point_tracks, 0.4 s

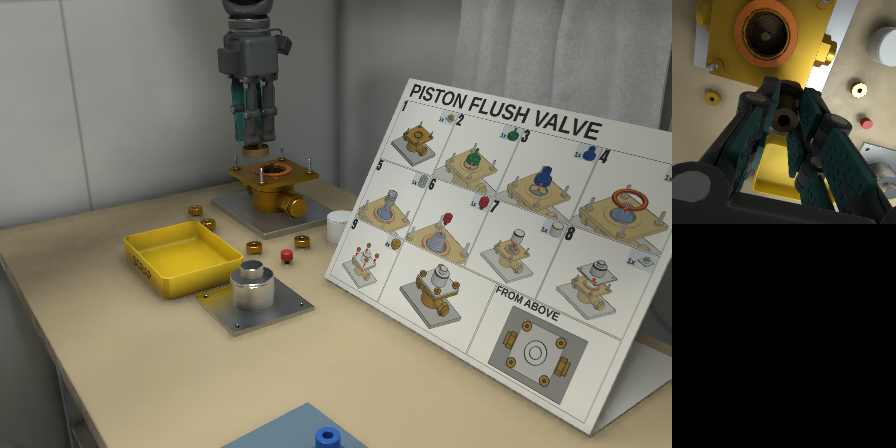R -129 -150 1084, 1 92 39, 57 32 -76, 18. Camera 437, 0 -92 -38
0: (249.7, 52.0, 1.038)
1: (248.3, 126.2, 1.099)
2: (259.6, 131.3, 1.070)

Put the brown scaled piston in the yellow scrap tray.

0: (217.2, 61.7, 0.949)
1: (217.9, 142.7, 1.006)
2: (226.8, 147.3, 0.984)
